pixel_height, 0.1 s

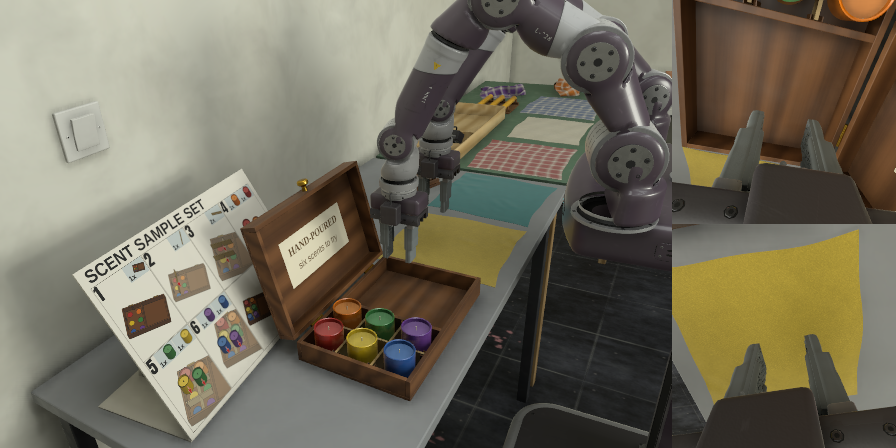R 187 525 1122, 0 100 0, -87 0 50, 37. L 88 526 917, 0 100 0, -87 0 50, 36. Base. Camera 650, -3 45 89, 100 6 0

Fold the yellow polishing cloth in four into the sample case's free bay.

R433203125 L398251124500500500500 B493446488
